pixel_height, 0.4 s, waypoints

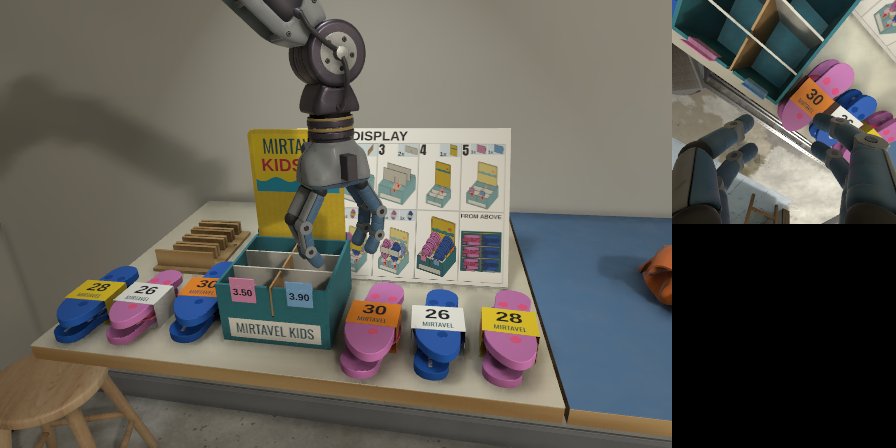R -10 293 584, 2 100 -9, 88 3 47, 65, tips 19 -41 147, 18 40 146, -18 40 147, -18 -40 146. Base. Camera 475, -2 41 91, 100 4 0

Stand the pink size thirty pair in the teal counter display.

R366240176494553497501t500500500i500500500m500501500r500500500 B500500500
